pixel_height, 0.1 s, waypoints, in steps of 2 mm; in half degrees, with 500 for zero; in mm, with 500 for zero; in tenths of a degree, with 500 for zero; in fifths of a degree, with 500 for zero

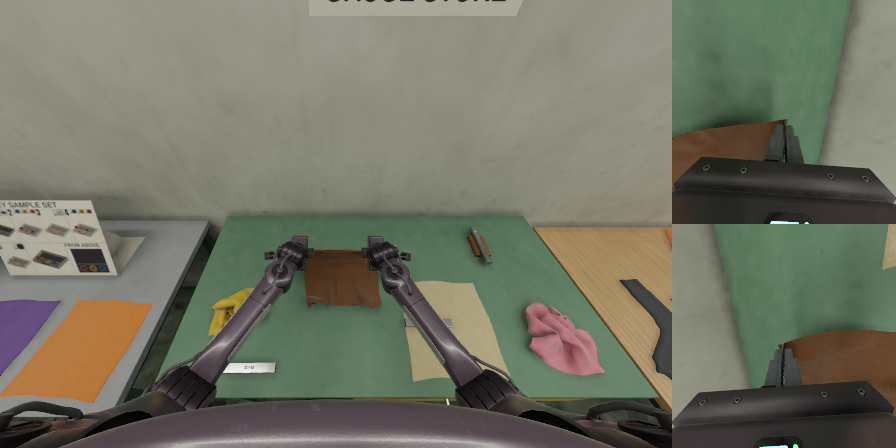R 130 694 473, 0 79 62, -1 62 -79, 2. L -118 694 474, 1 79 61, 2 -61 79, 2. Base. Head 0 49. Camera 1652, 0 75 66, 100 0 0

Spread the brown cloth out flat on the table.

R370250473505501500498 L304250473505499500498 B500500500 E499499
